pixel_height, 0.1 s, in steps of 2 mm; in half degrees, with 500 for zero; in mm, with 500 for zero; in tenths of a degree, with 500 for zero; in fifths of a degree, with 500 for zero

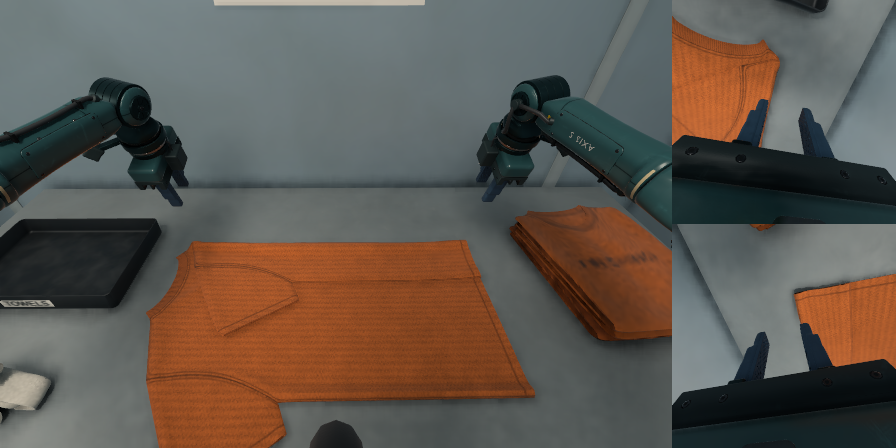R 306 376 565, 0 95 30, 0 30 -95, 40. L -315 375 548, 0 95 30, -1 -30 95, 40. Base. Head 0 40. Camera 1365, 0 64 77, 100 0 0

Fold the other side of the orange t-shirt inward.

R489200488496500500500 L177208489496500499500 B500500500
